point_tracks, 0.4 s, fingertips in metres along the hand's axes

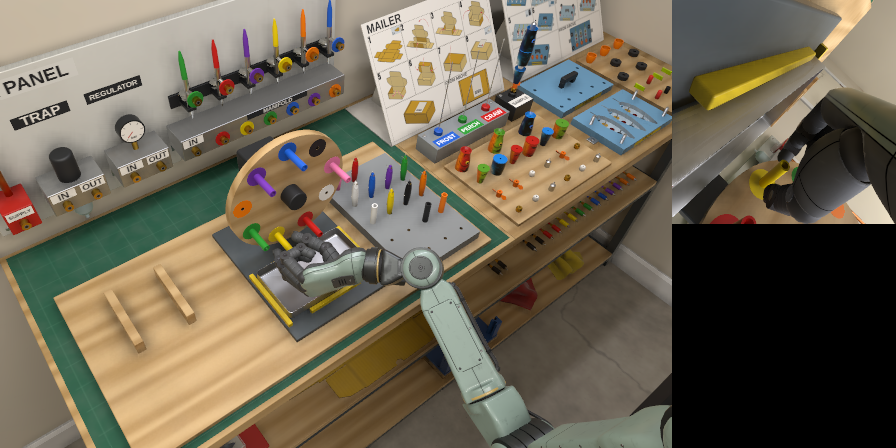R -89 44 1086, -68 -54 50, -72 64 -27, 14, tips 20 33 149, 21 80 150, 8 52 89, -13 48 79. Base. Camera 1732, 3 -67 -74
0: (330.7, 283.1, 1.025)
1: (295.1, 240.2, 1.091)
2: (281.8, 251.9, 1.081)
3 thumb: (0.020, 0.033, 0.149)
4 index: (0.021, 0.080, 0.150)
5 middle: (0.008, 0.052, 0.089)
6 ring: (-0.013, 0.048, 0.079)
base: (0.000, 0.000, 0.000)

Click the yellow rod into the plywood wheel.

0: (339.1, 292.7, 1.012)
1: (302.6, 248.6, 1.077)
2: (289.3, 260.5, 1.068)
4 index: (0.020, 0.080, 0.150)
5 middle: (0.007, 0.052, 0.089)
6 ring: (-0.013, 0.049, 0.079)
